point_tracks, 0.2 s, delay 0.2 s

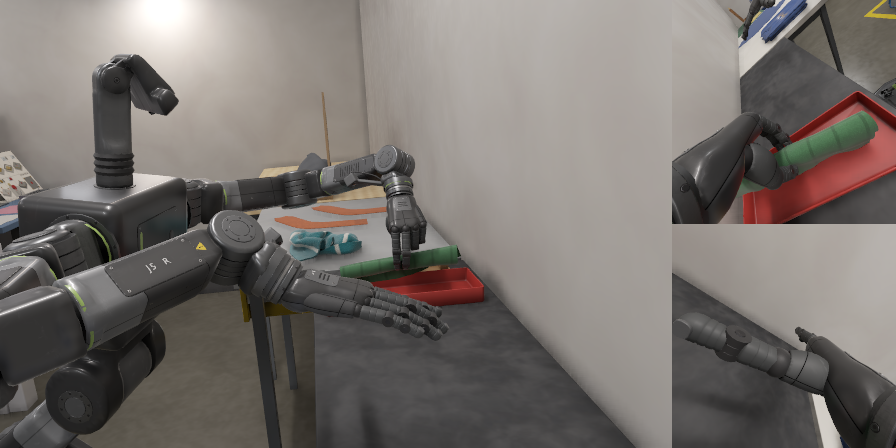R 43 166 689, 38 91 19, 92 -34 -20, 96, tips 122 2 29, 26 144 97, 5 145 109, -17 138 105, -40 123 85. L 138 79 1160, 9 97 23, -4 -23 97, 23, tips 16 -24 125, 25 -61 126, 7 -63 126, -10 -43 56, -22 -42 51. Base. Camera 1269, -9 -97 -24
0: (332.8, 269.7, 0.667)
1: (327.1, 367.4, 0.701)
2: (412.3, 340.4, 0.677)
3: (0.122, 0.002, 0.029)
4: (0.026, 0.144, 0.097)
5: (0.005, 0.145, 0.109)
6: (-0.017, 0.138, 0.105)
7: (-0.040, 0.123, 0.085)
10: (396.2, 204.9, 1.132)
11: (398.0, 257.1, 1.180)
12: (401.2, 263.0, 1.139)
13: (0.016, -0.024, 0.125)
14: (0.025, -0.061, 0.126)
15: (0.007, -0.063, 0.126)
16: (-0.010, -0.043, 0.056)
17: (-0.022, -0.042, 0.051)
base: (0.000, 0.000, 0.000)

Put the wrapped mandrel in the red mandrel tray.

0: (332.7, 269.8, 0.667)
1: (327.1, 367.4, 0.701)
2: (412.3, 340.4, 0.677)
6: (-0.017, 0.137, 0.105)
10: (397.5, 221.7, 1.139)
11: (399.8, 273.7, 1.182)
12: (401.9, 278.0, 1.154)
13: (0.019, -0.061, 0.111)
14: (0.021, -0.044, 0.119)
15: (0.006, -0.045, 0.118)
16: (-0.010, -0.043, 0.055)
17: (-0.021, -0.042, 0.051)
